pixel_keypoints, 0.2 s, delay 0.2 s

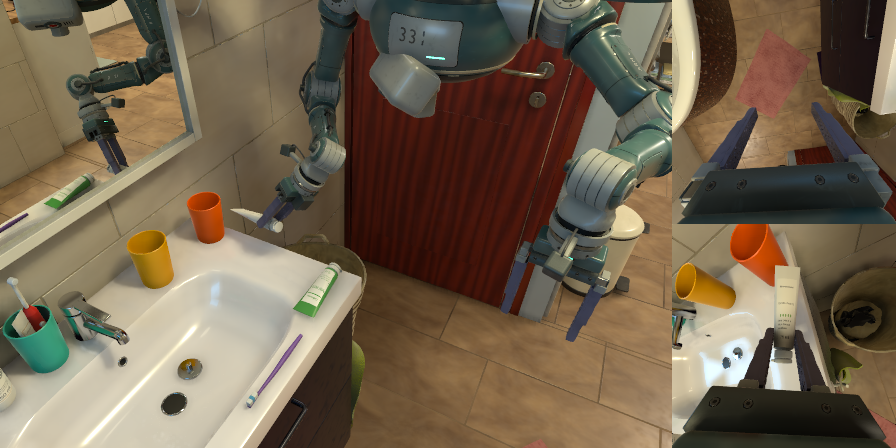R -151 -4 1095, -59 57 57, 67 -4 74, 28. L 288 132 689, -5 80 60, -85 -35 39, 80. Camera 778, -1 -78 -63

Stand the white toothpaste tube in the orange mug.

R473413513429455497442468488 L729541500666616500737661500
